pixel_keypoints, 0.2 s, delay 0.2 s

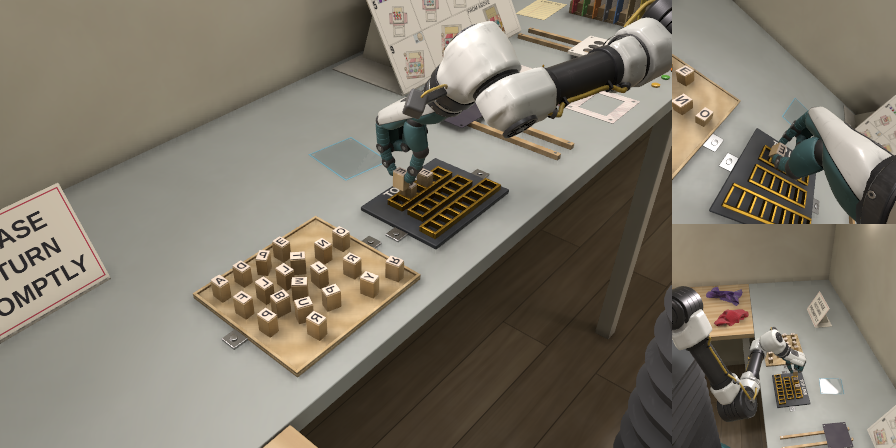R 94 -77 984, 3 80 60, -72 -40 57, 7, tips 15 31 124, 16 61 126, 7 45 63, -10 42 56, -22 41 51. Base. Camera 604, -3 -80 -60

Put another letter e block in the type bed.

R566317508570432509559424505t501511497i502489497m500500500r499500500l501499500 B500500500
